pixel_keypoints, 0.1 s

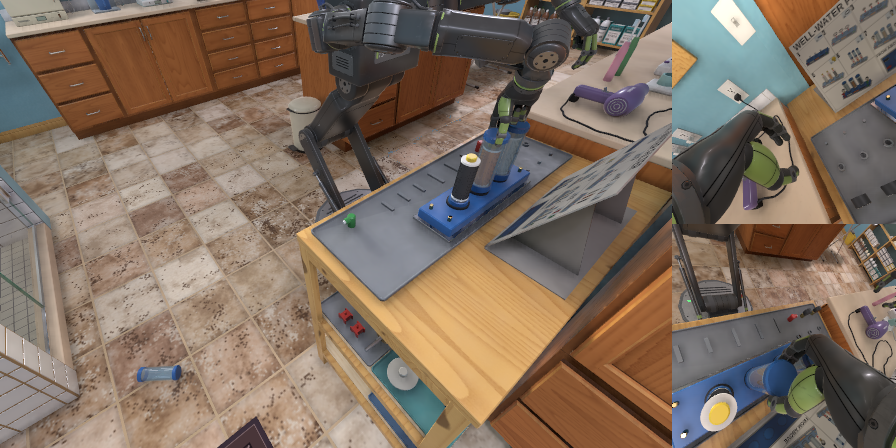R 387 -211 755, -4 84 55, 30 -51 81, 52, tips 14 11 124, 23 78 125, 6 78 125, -10 42 56, -22 42 51. L 677 -477 922, 6 73 68, -61 -51 60, 41, tips 15 -19 124, 23 -74 126, 6 -75 126, -10 -40 66, -22 -39 60. Base. Camera 1379, -3 -71 -70

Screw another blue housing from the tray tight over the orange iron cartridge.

R681288492654372514663365484t505518498i499492499m500493499r500501500l501499501 L747185500719254497737259503t500501500i500499500m500500500r500500500l500500499 B500500500
